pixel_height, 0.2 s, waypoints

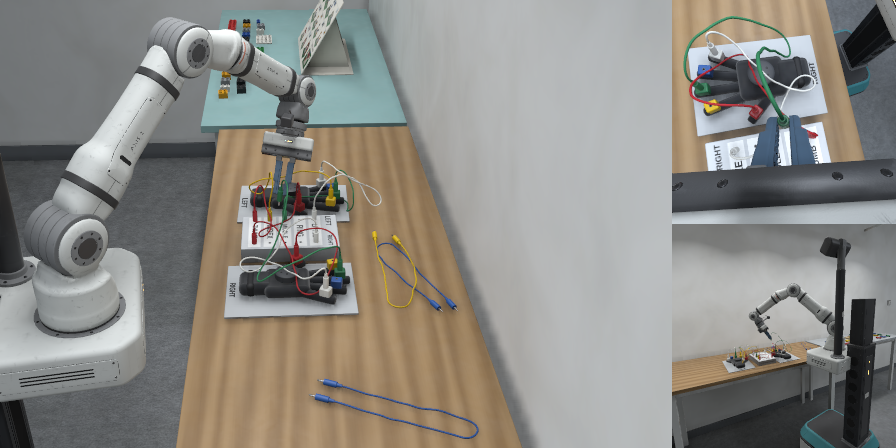R -113 858 1603, -15 84 -52, -99 -15 4, 11. Base. Camera 1051, 1 51 86, 100 -1 0

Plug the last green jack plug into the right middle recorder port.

R284202145492520485490
